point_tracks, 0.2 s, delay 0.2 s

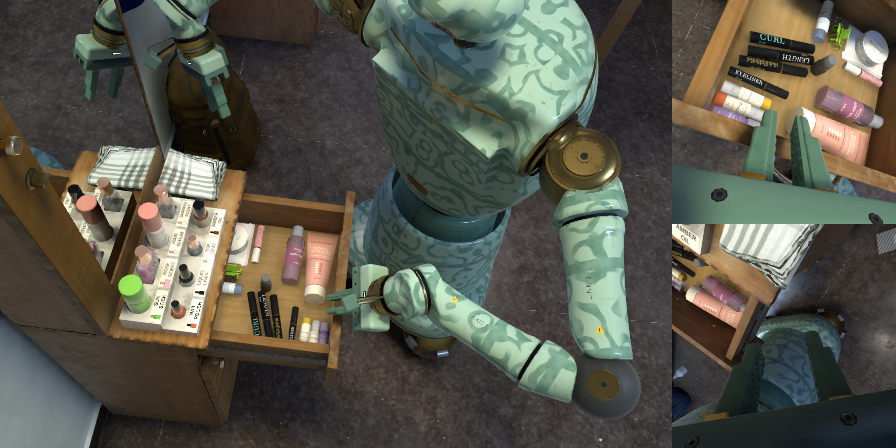R -233 -232 1145, 19 75 63, -57 -44 69, 36. L -3 149 1071, -66 20 73, 0 -96 27, 14. Base. Camera 1133, 8 -51 -85
0: (197.1, 50.1, 1.069)
1: (224.1, 111.0, 1.126)
2: (211.9, 102.5, 1.164)
10: (379.4, 296.0, 0.983)
11: (333.5, 294.3, 1.075)
12: (333.4, 312.3, 1.066)
base: (0.000, 0.000, 0.000)

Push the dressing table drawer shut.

0: (197.2, 50.1, 1.069)
1: (224.1, 111.0, 1.126)
2: (211.9, 102.5, 1.164)
10: (411.8, 316.7, 1.033)
11: (362.6, 309.9, 1.120)
12: (362.8, 327.3, 1.113)
